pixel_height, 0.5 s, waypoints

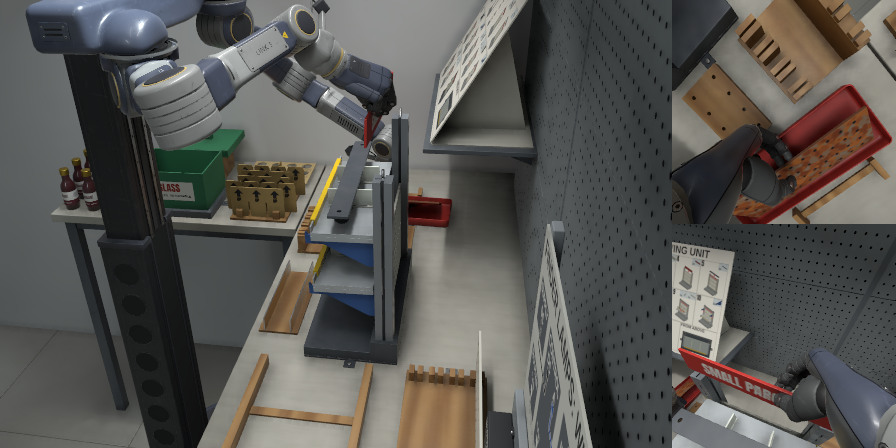R 58 428 1186, 12 87 48, 98 -4 -18, 0, tips 15 40 124, 23 54 125, 6 52 125, -10 43 56, -22 42 51. L 112 870 1677, 18 58 80, 16 -82 55, 20, tips 15 -31 124, 24 -66 125, 6 -66 125, -10 -40 64, -21 -39 58. Base. Camera 912, -2 50 87, 100 4 0

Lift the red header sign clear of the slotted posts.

R374107484t504542475i495478488m497473480r500500500l501499501 L365149219454470504506t500505500i499499500m500497501r500499502l500500501 B500500500
